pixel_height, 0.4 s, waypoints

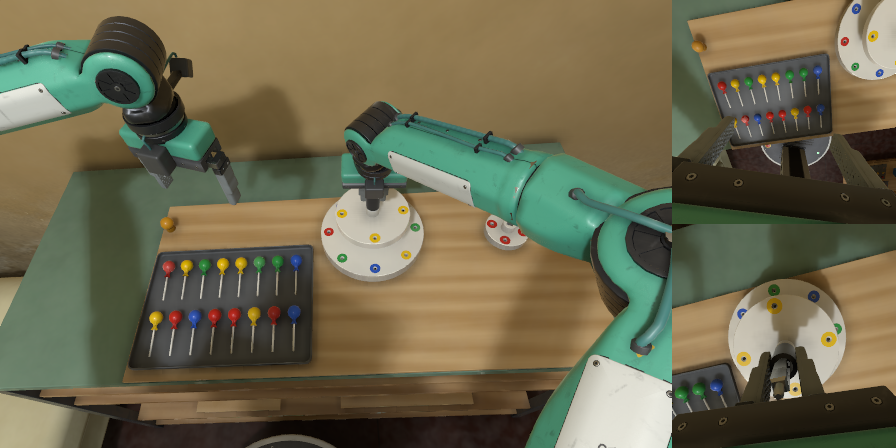R 34 597 461, 1 98 22, 100 0 -4, 27. L -239 438 366, 0 100 0, 95 0 -31, 110. Base. Camera 763, -6 83 55, 100 7 0

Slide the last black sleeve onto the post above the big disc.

R373194164500500500517 L197186326500500500500 B500500500
